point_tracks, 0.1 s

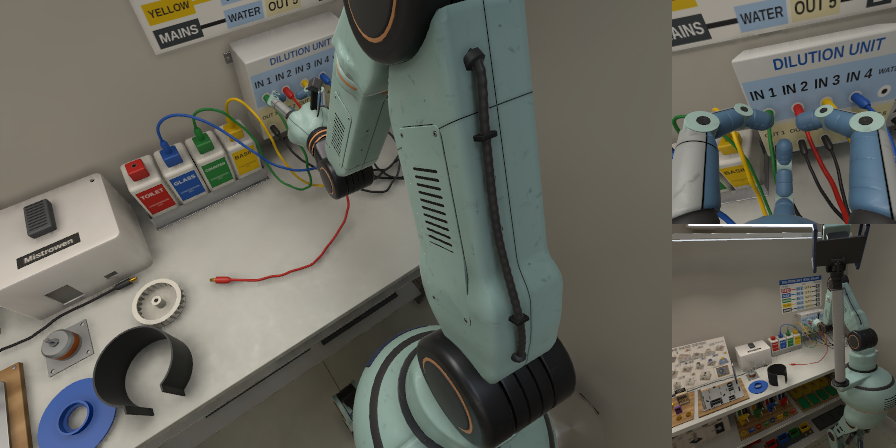R -99 -264 691, -46 -70 54, 71 7 70, 28, tips 0 -22 133, 18 11 133, -19 11 132. Base. Head -32 58. Camera 695, 0 -53 -85
0: (312.5, 130.0, 0.626)
1: (279.2, 95.0, 0.674)
2: (297.4, 102.6, 0.707)
3: (0.000, -0.022, 0.133)
4: (0.018, 0.011, 0.133)
5: (-0.019, 0.011, 0.132)
base: (0.000, 0.000, 0.000)
head: (-0.557, 1.011)

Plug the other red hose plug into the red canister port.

0: (310.0, 128.7, 0.560)
1: (279.0, 94.2, 0.621)
2: (300.8, 101.4, 0.649)
4: (0.018, 0.011, 0.132)
